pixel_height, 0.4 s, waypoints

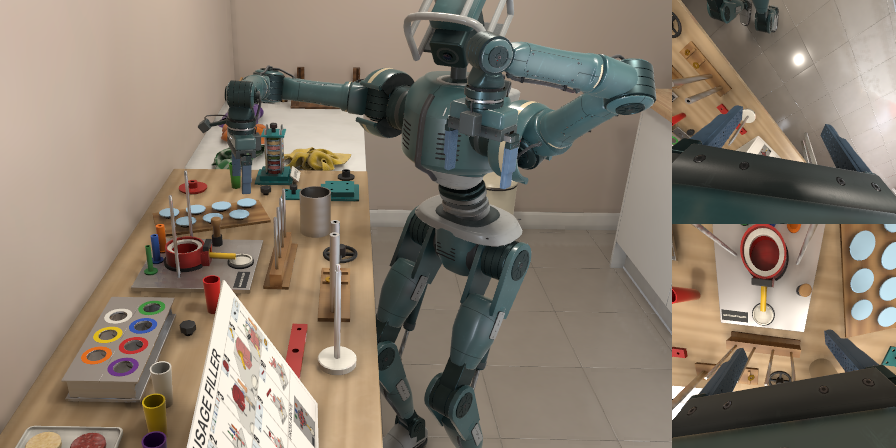R -224 617 1523, -5 100 -1, -32 0 95, 108. L 253 437 1125, 0 100 0, 68 0 -73, 110. Base. Camera 826, 0 43 90, 100 -1 0

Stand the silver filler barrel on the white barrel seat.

R240179209 L476171389 B483515474
